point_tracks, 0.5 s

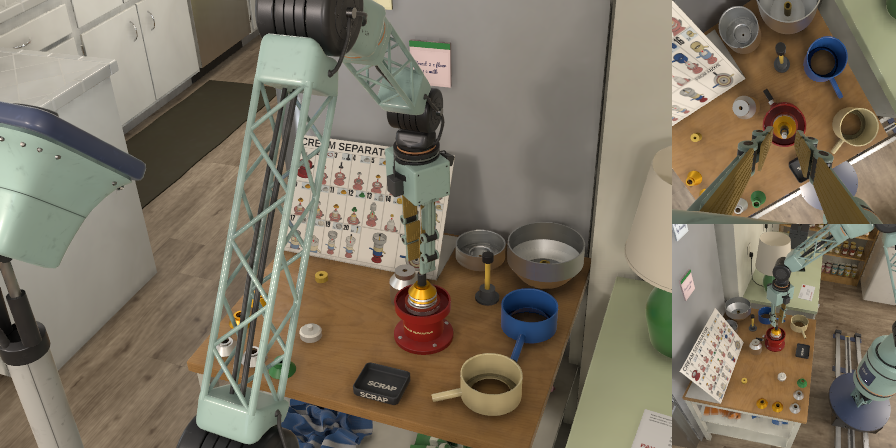R 176 65 1789, 8 83 54, 43 46 -77, 44. Base. Camera 1992, -8 -84 -54
0: (417.6, 205.7, 1.724)
1: (411.6, 246.9, 1.814)
2: (427.2, 261.9, 1.764)
base: (0.000, 0.000, 0.000)

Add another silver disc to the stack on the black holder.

0: (367.4, 191.0, 1.693)
1: (365.1, 233.2, 1.784)
2: (376.9, 249.4, 1.731)
